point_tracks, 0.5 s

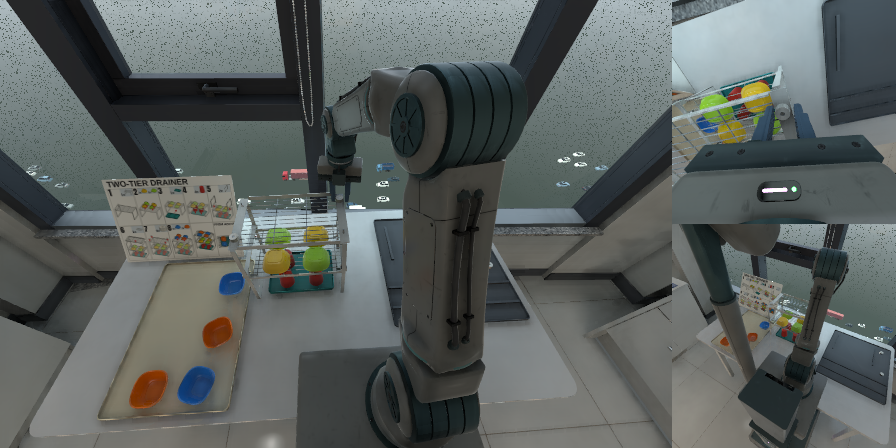R 12 -79 726, 1 66 75, 99 7 -7, 28. Base. Camera 790, 0 -66 -75
0: (339.3, 160.3, 0.636)
1: (331.0, 195.1, 0.727)
2: (347.4, 196.2, 0.724)
base: (0.000, 0.000, 0.000)

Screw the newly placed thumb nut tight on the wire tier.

0: (339.6, 160.3, 0.636)
1: (335.7, 195.4, 0.727)
2: (342.6, 196.0, 0.725)
